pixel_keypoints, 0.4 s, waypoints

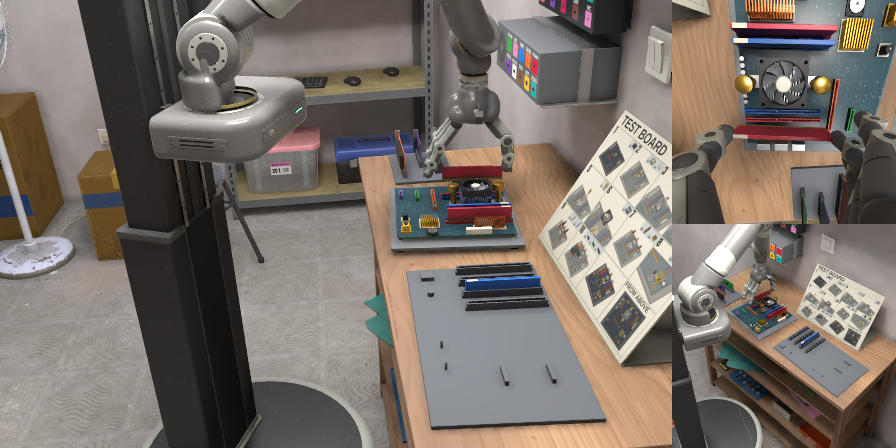R 302 -134 1562, 6 89 45, -99 2 11, 126, tips 0 -77 176, 30 97 176, 0 72 178, -30 94 176. Base. Camera 717, -7 -89 -46

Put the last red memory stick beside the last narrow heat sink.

R635346509663420510604424508t500527502i500500500m500458498r500500500 B500500500
